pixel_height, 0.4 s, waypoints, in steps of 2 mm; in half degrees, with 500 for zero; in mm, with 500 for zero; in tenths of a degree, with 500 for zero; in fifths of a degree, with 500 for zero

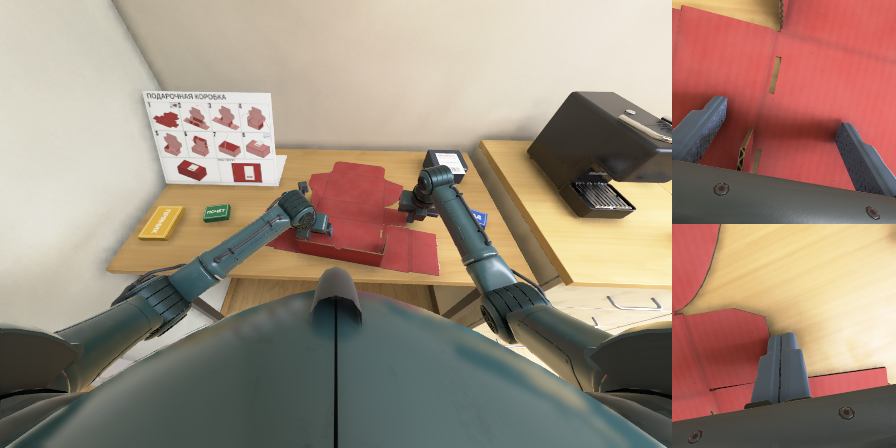R 238 553 456, 3 97 24, 98 2 -21, 0. L -71 552 410, 8 92 39, 98 0 -19, 96. Base. Head 0 52. Camera 1370, 0 79 62, 100 0 0

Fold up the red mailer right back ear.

R408213417505494526505 L312231403501500499500 B500500500 E500500
